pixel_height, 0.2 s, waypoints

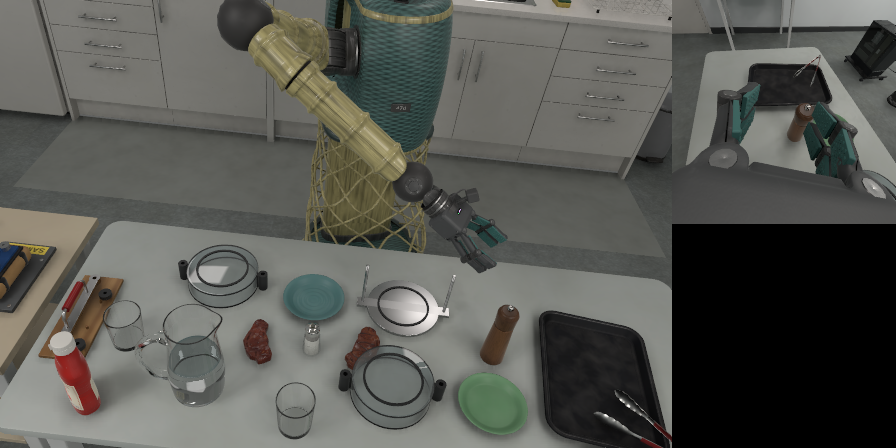R 394 806 882, 79 53 -31, -45 16 -88, 70. Base. Camera 1071, 5 65 76, 100 -7 0

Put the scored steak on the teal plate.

R480256256500512506500 B500500500
